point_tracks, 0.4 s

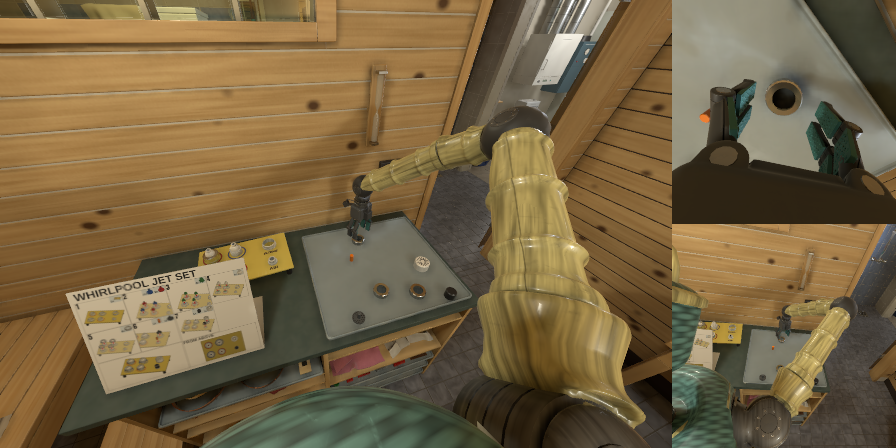R 105 30 1020, -1 77 64, 72 -44 54, 77. Base. Head -22 40. Camera 754, 0 -77 -64
0: (360.1, 208.2, 0.943)
1: (350.7, 234.5, 0.994)
2: (364.9, 224.8, 1.046)
base: (0.000, 0.000, 0.000)
head: (-0.379, 0.698)

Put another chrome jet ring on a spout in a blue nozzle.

0: (359.4, 215.9, 0.969)
1: (350.3, 241.2, 1.020)
2: (364.2, 231.3, 1.072)
head: (-0.376, 0.698)
